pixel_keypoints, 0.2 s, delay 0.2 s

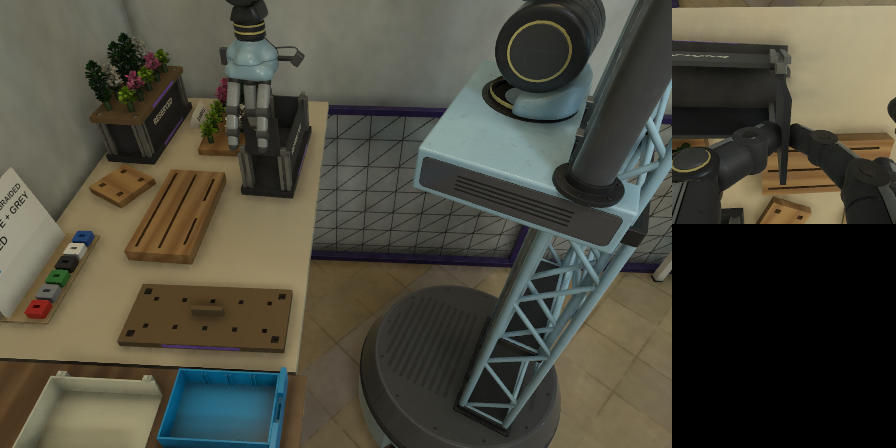R -167 -226 964, -1 77 64, -12 64 -76, 0, tips 0 -13 175, 30 94 176, 0 10 177, -30 95 176. Base. Camera 1521, 0 -71 -70

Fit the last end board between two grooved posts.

R419290530t500517492i500500500m500474486r500501499 B500500500
